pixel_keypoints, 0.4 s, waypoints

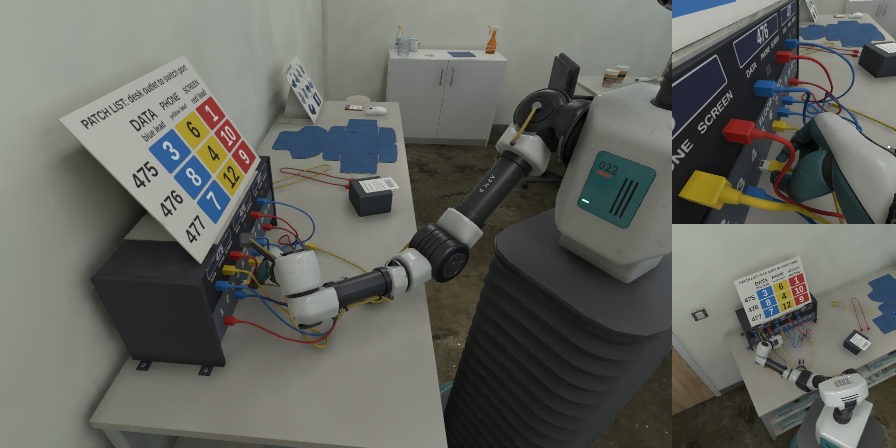R -184 128 845, -62 58 52, 16 -56 81, 3, tips 15 33 124, 16 58 126, 7 45 63, -11 43 56, -22 42 52. Base. Camera 683, 0 -81 -58

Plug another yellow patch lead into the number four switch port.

R443539500413586503416579497t501510497i502491497m500500500r501499499l501499500 B500500500
